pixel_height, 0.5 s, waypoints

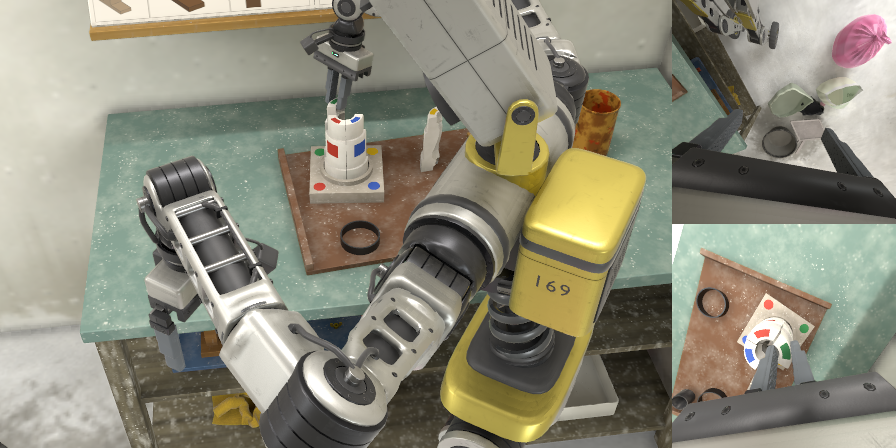R -21 1010 1399, -16 98 -11, -72 -4 69, 20. L -170 782 643, 0 100 0, -49 0 -87, 110. Base. Camera 1216, -1 70 72, 100 2 0

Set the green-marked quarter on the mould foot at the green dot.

R336102198501500500491 B500500500
